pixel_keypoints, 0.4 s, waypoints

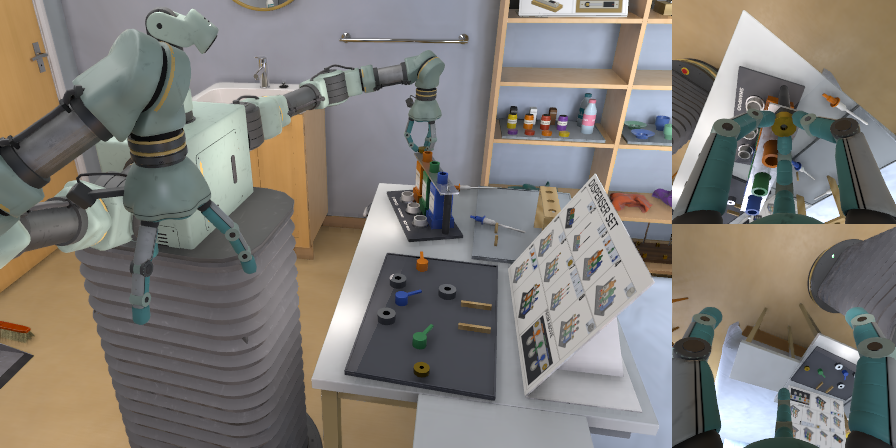R -189 59 668, 2 88 47, 30 -45 84, 142, tips 0 -82 147, 71 41 147, -71 41 147. L 263 -232 1651, 2 88 47, 60 -39 70, 23, tips 0 19 146, 17 -10 146, -18 -9 146. Base. Camera 1537, -2 -88 -47

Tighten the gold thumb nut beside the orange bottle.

R329437500306629500378524500t500500500 L588326500590384490581384510t500489495i485511492m517506492 B500500500
